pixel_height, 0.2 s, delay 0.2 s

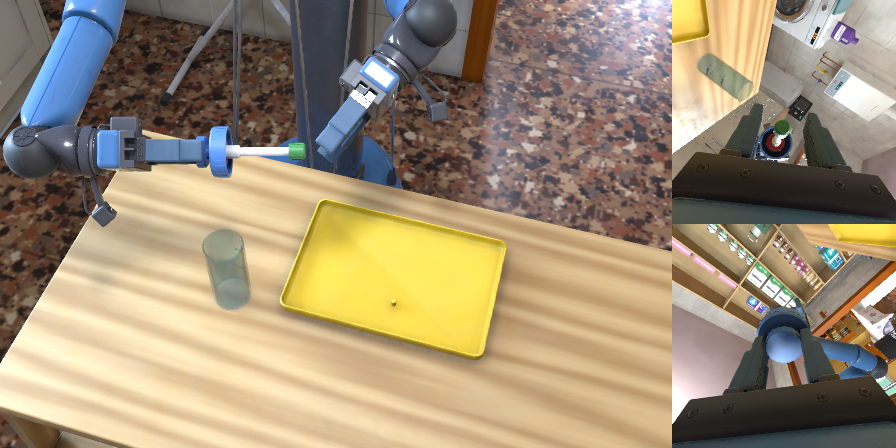R -191 825 734, 100 0 -1, 1 80 61, 40. L -11 821 741, -62 39 -68, -2 -87 -49, 50. Camera 1097, 0 80 60, 100 0 0

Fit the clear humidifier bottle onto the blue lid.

R188151276495500510490 L327155248485502472544
